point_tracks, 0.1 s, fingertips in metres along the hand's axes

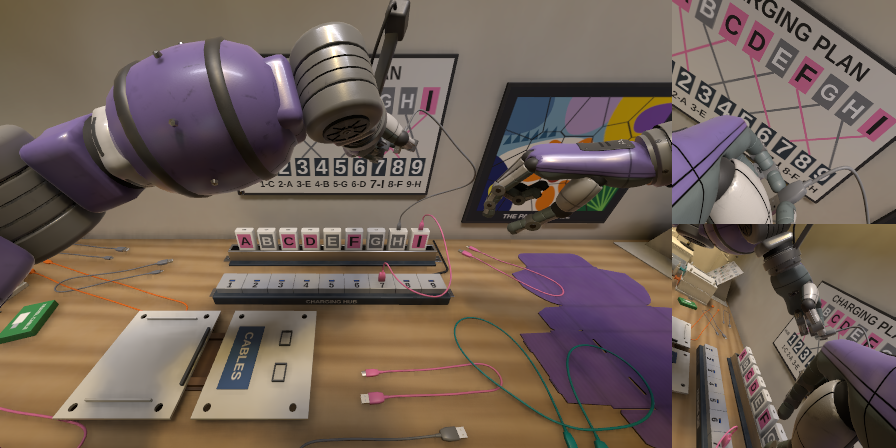R 239 -10 341, -32 65 69, -79 -58 19, 12, tips 15 27 125, 15 66 125, 6 44 74, -10 40 66. L 109 -125 398, 80 19 57, 50 32 -81, 4, tips 18 -33 106, 18 -59 107, 7 -45 63, -10 -43 56. Base. Head 0 33. Camera 441, 0 -84 -54
0: (592.7, 141.8, 0.258)
1: (513.7, 222.9, 0.338)
2: (492.8, 209.7, 0.344)
3 thumb: (0.015, 0.027, 0.125)
4 index: (0.015, 0.066, 0.125)
5 middle: (0.006, 0.044, 0.074)
6 ring: (-0.010, 0.040, 0.066)
10: (344.4, 115.5, 0.330)
11: (406.1, 148.0, 0.388)
12: (395.8, 147.0, 0.408)
13 thumb: (0.018, -0.033, 0.106)
14 index: (0.018, -0.059, 0.107)
15 middle: (0.007, -0.045, 0.063)
16 ring: (-0.010, -0.043, 0.056)
base: (0.000, 0.000, 0.000)
head: (-0.001, 0.571)

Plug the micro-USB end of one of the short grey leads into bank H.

0: (589.8, 140.6, 0.259)
1: (510.2, 222.4, 0.337)
2: (489.3, 208.8, 0.342)
6 ring: (-0.010, 0.040, 0.067)
10: (347.2, 149.8, 0.349)
11: (413.6, 180.9, 0.385)
12: (406.4, 179.8, 0.403)
13 thumb: (0.019, -0.039, 0.104)
14 index: (0.020, -0.051, 0.103)
